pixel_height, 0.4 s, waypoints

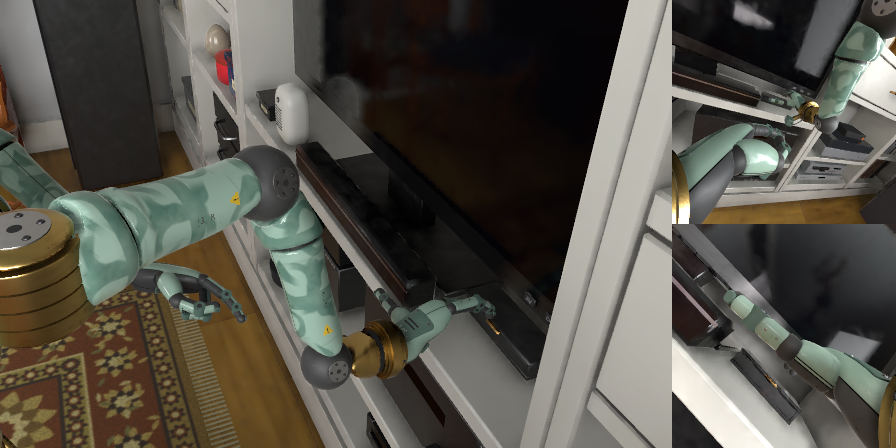R 154 569 602, 61 72 33, 64 -69 34, 59, tips 103 18 36, 18 89 104, 3 90 105. L -165 537 580, 37 37 -85, -90 -10 -43, 0, tips 28 -65 80, 24 -93 101, 4 -34 54. Camera 603, 0 55 84, 100 0 0

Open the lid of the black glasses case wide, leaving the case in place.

R491338014500500500501t500500500i500500500 L196330065t500500500i500500500m500500501
